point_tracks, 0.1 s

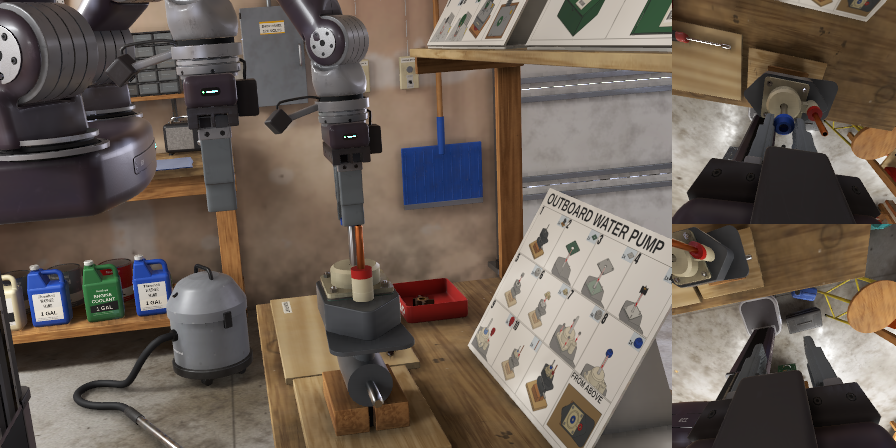R -119 -32 819, 7 97 24, 14 23 -96, 55. L 19 -14 1047, 8 97 23, 14 21 -97, 29. Base. Camera 533, -7 -97 -23
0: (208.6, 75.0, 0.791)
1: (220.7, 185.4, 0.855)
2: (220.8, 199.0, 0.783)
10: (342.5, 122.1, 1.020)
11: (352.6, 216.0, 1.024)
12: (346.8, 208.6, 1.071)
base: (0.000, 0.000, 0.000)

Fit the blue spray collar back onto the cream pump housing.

0: (208.5, 74.9, 0.791)
1: (220.5, 185.3, 0.855)
2: (220.6, 198.9, 0.783)
10: (343.0, 124.0, 1.021)
11: (351.4, 215.5, 1.039)
12: (349.0, 212.4, 1.058)
